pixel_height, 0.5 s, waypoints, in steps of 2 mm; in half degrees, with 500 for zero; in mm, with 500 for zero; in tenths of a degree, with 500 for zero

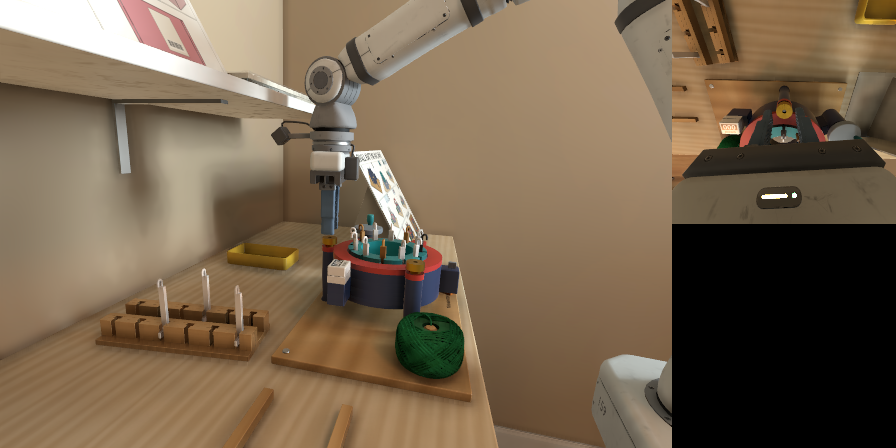R -6 133 588, 0 100 -1, 15 0 99, 33. Base. Camera 1060, 1 22 98, 100 -3 0

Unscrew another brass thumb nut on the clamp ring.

R329236453
